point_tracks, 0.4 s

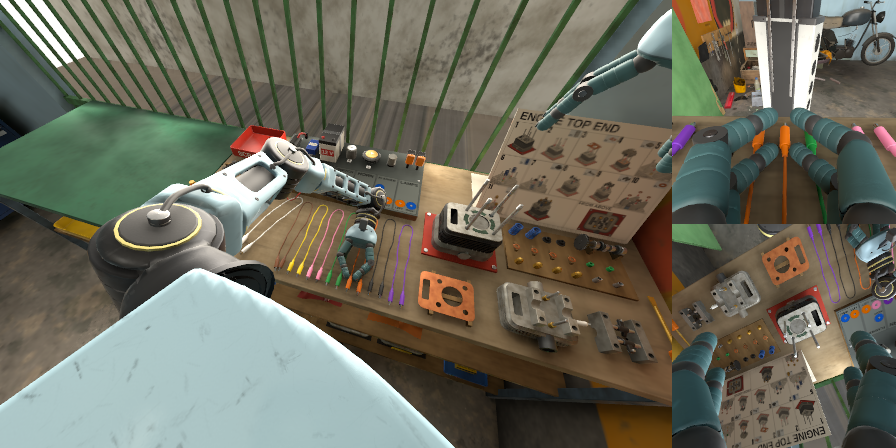R 354 -118 299, 0 59 81, -74 -55 40, 112, tips 19 -66 131, 19 66 131, -19 66 131, -19 -66 131. L 40 129 591, -28 90 -33, -96 -24 18, 10, tips 19 13 131, 19 -13 131, -19 -13 131, -19 13 131. Base. Head 43 54. Camera 1401, 0 -59 -81
0: (734.9, 9.0, 0.203)
1: (672.7, 153.9, 0.273)
2: (549.7, 114.6, 0.326)
3: (0.019, -0.066, 0.131)
4: (0.019, 0.066, 0.131)
5: (-0.019, 0.066, 0.131)
6: (-0.019, -0.066, 0.131)
10: (362.0, 230.6, 0.631)
11: (345.1, 271.4, 0.593)
12: (356.2, 274.6, 0.588)
13: (0.019, 0.013, 0.131)
14: (0.019, -0.013, 0.131)
15: (-0.019, -0.013, 0.131)
16: (-0.019, 0.013, 0.131)
base: (0.000, 0.000, 0.000)
head: (0.744, 0.938)

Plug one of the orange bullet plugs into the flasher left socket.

0: (734.7, 9.2, 0.203)
1: (672.7, 154.0, 0.273)
2: (549.7, 114.7, 0.326)
10: (361.8, 230.8, 0.631)
11: (346.4, 272.1, 0.593)
12: (354.4, 274.4, 0.589)
13: (0.019, 0.008, 0.131)
14: (0.019, -0.009, 0.131)
15: (-0.019, -0.008, 0.131)
16: (-0.019, 0.008, 0.131)
